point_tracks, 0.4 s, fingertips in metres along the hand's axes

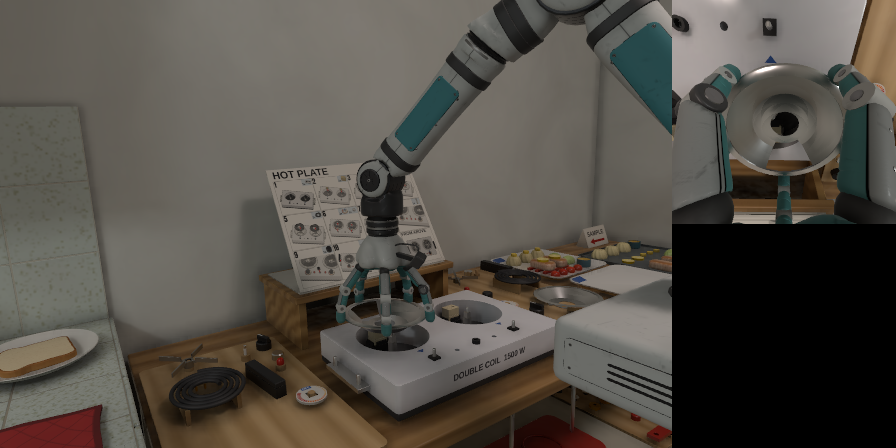R 93 165 858, 5 98 17, -93 -2 38, 154, tips 0 -85 147, 81 -26 146, 50 69 146, -50 68 147, -80 -26 147. Base. Camera 446, -5 -98 -18
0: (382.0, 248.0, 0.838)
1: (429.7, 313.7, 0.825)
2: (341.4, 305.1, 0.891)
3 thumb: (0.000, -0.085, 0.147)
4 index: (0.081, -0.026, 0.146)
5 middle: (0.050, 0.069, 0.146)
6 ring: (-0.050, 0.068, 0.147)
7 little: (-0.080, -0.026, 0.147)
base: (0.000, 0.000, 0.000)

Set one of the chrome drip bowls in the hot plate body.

0: (388.8, 259.2, 0.857)
1: (430.2, 325.2, 0.838)
2: (354.8, 313.0, 0.918)
3 thumb: (0.000, -0.075, 0.150)
4 index: (0.061, -0.017, 0.150)
5 middle: (0.038, 0.052, 0.150)
6 ring: (-0.038, 0.053, 0.151)
7 little: (-0.060, -0.017, 0.150)
